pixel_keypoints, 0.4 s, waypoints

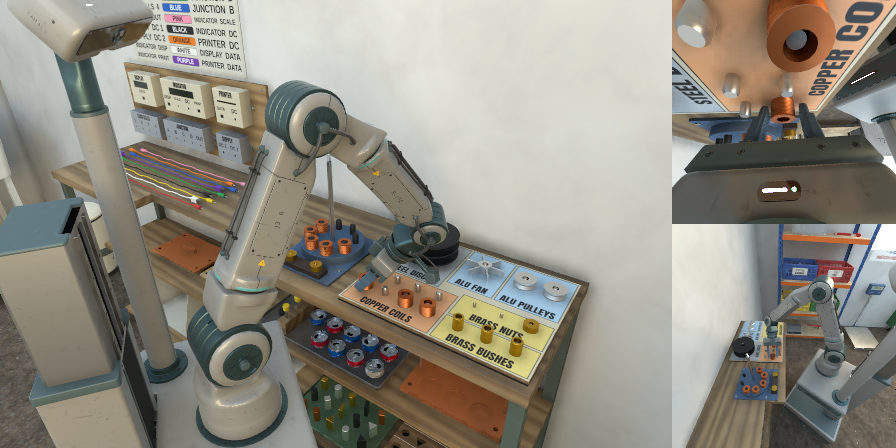R 68 125 1070, -49 56 66, -50 44 -74, 42. Base. Camera 668, -4 -87 -49

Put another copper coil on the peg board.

R559519489535553490521574489 B500500500
